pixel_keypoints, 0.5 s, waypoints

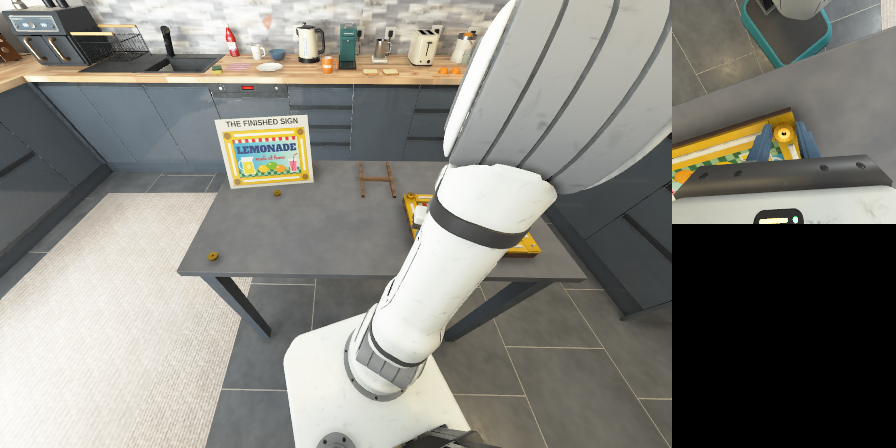R 262 53 661, 0 64 77, -97 -19 16, 33. Base. Head -18 50. Camera 595, 0 -64 -77

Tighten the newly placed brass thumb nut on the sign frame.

R601484498594520518580531481 B500500500
